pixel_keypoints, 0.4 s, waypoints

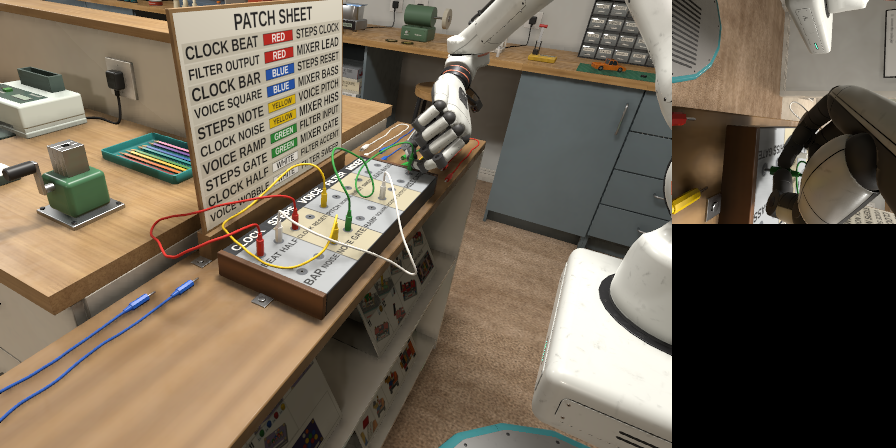R 150 -123 921, -72 67 19, 26 51 -82, 0, tips 25 53 155, 27 77 158, 9 64 89, -14 61 80, -31 59 72. Base. Camera 421, 6 -86 -51

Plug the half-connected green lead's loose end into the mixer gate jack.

R614353505568410508572417502t504518491i503481488m500500500r500500500l501500500
